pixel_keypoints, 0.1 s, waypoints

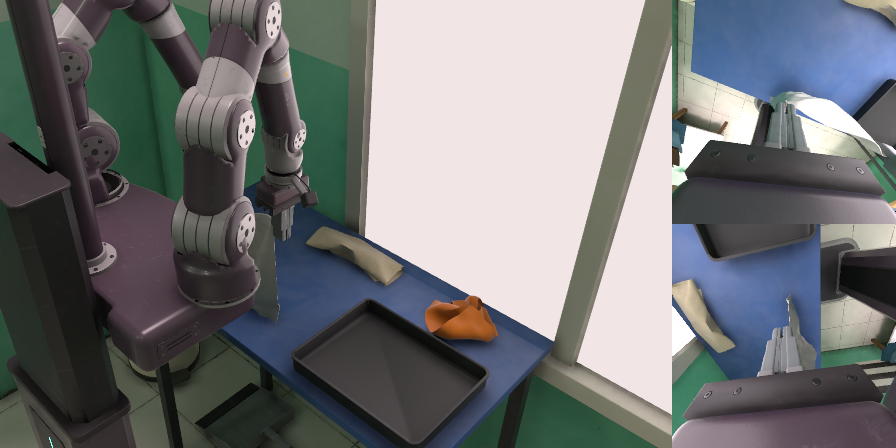R -107 15 1379, -6 79 61, -68 41 -60, 2. L -261 -82 1492, 2 83 55, 88 25 -40, 2. Base. Camera 1041, 1 -82 -58

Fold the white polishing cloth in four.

R456444520460513521450521518 L380370517391447517381442518 B500500500
